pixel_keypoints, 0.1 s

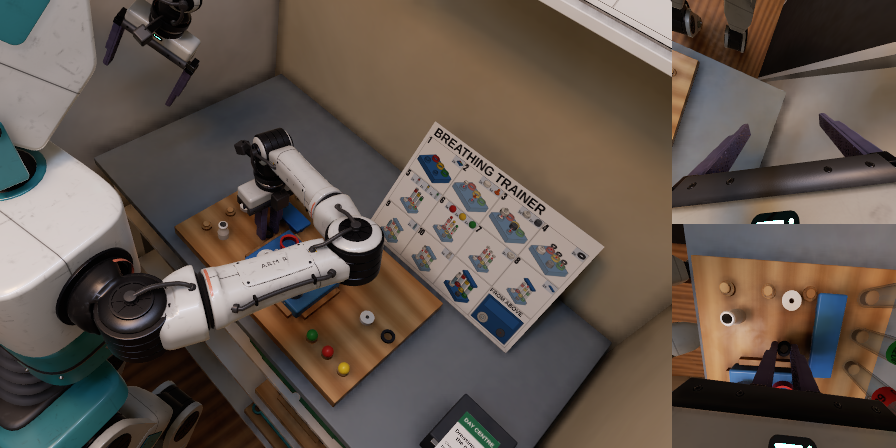R -153 13 1180, -14 60 79, 77 -43 47, 23. L -400 -297 1078, -55 39 74, -79 -52 -32, 128. Base. Camera 993, 14 -60 -78

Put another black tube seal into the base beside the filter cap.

R433453496424511497438500495
